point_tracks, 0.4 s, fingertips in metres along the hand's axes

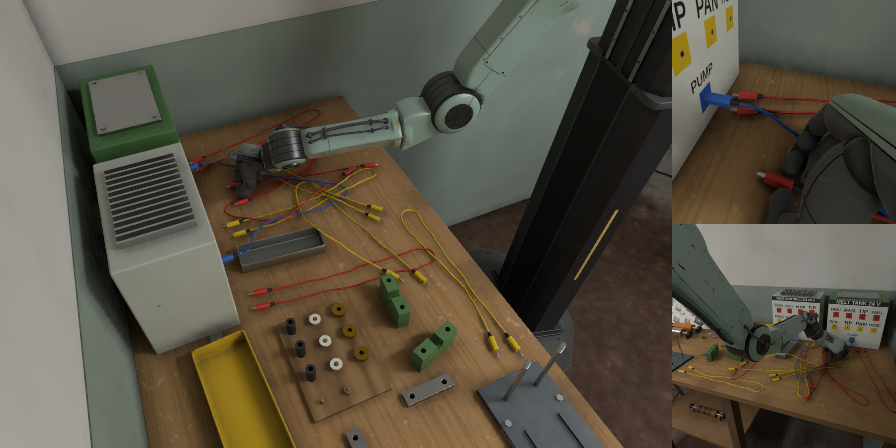R -240 -90 1199, -42 68 60, -22 -72 66, 8, tips 22 37 129, 24 76 131, 8 52 89, -14 48 80. Base. Camera 827, -1 -67 -74
0: (253.3, 148.8, 1.127)
1: (238.0, 190.1, 1.190)
2: (237.0, 182.4, 1.208)
3 thumb: (0.022, 0.037, 0.129)
4 index: (0.024, 0.076, 0.131)
5 middle: (0.008, 0.052, 0.089)
6 ring: (-0.014, 0.048, 0.080)
base: (0.000, 0.000, 0.000)

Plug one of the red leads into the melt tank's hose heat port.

0: (253.8, 149.8, 1.129)
1: (238.5, 190.9, 1.192)
2: (237.6, 183.3, 1.210)
4 index: (0.024, 0.075, 0.131)
5 middle: (0.007, 0.052, 0.090)
